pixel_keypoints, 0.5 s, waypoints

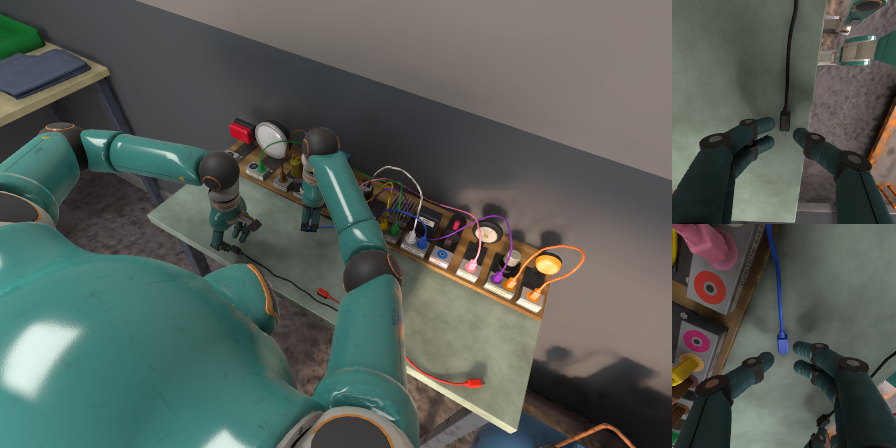R -68 -10 892, -16 63 76, 1 77 -64, 20, tips 0 -19 145, 12 18 147, -12 18 146. L -245 40 843, -13 59 80, -52 65 -56, 20, tips 0 19 146, 12 -18 147, -12 -18 147. Base. Camera 729, 5 -63 -77

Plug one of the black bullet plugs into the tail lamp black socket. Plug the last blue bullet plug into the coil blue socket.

R482453526477495520476509526t500500500i500500500m500499500 L396492523394546519408526523t500500500i500500500m500500500 B500500500
